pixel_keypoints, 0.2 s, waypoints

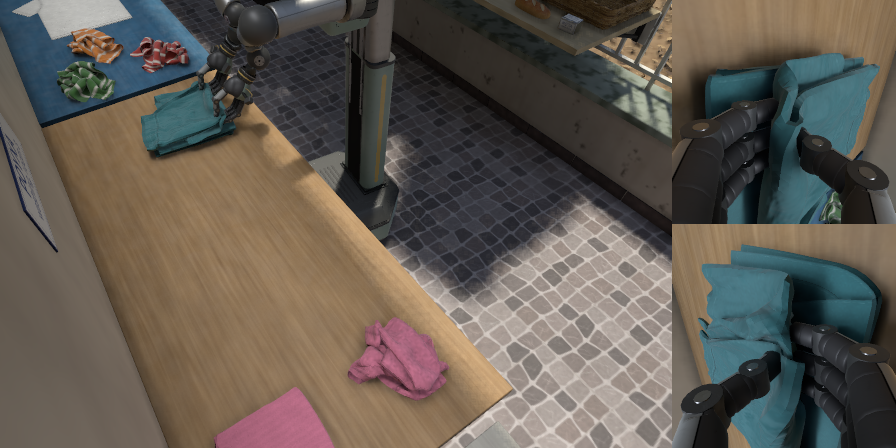R -478 -496 1699, -61 71 35, 60 13 79, 4, tips 0 -9 143, 23 12 147, 0 13 145, -23 14 148. L -395 -375 1598, -62 70 35, -64 -19 -74, 5, tips 0 11 144, 23 -12 147, 0 -12 145, -23 -13 147. Base. Camera 1898, -1 -64 -77

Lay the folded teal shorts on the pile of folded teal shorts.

R390256506371294507373297502t500513494i500499500m500484492r500497499 L407295506385335507389337502t500485493i500501499m500516492r500502499 B500500500
